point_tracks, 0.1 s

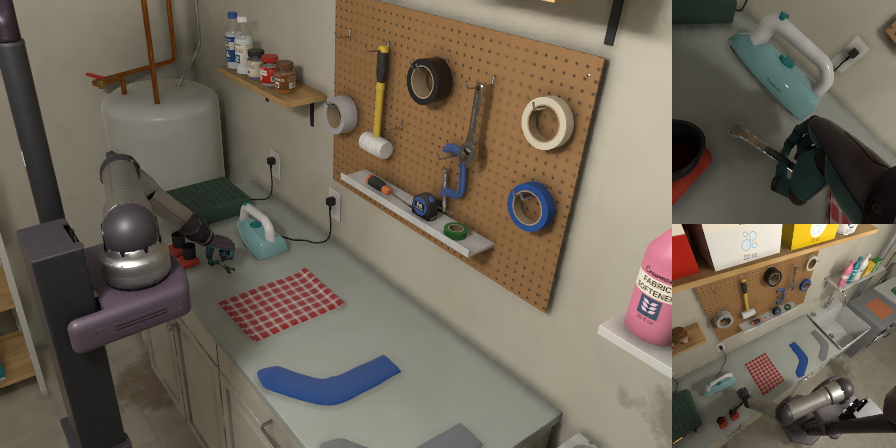R -383 133 2064, -1 86 50, 77 -31 56, 4, tips 18 30 106, 19 53 108, 7 44 65, -10 41 58, -21 41 53. Camera 1183, 2 -87 -50
0: (218.0, 231.9, 2.003)
1: (217.8, 263.8, 2.057)
2: (224.1, 261.3, 2.070)
3: (0.018, 0.030, 0.106)
4: (0.019, 0.053, 0.108)
5: (0.007, 0.044, 0.065)
6: (-0.010, 0.041, 0.058)
7: (-0.021, 0.041, 0.053)

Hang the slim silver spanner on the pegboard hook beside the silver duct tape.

0: (215.6, 215.7, 1.968)
1: (216.6, 247.7, 2.027)
2: (222.2, 245.5, 2.038)
3: (0.018, 0.031, 0.105)
4: (0.020, 0.049, 0.105)
5: (0.007, 0.044, 0.066)
6: (-0.010, 0.042, 0.058)
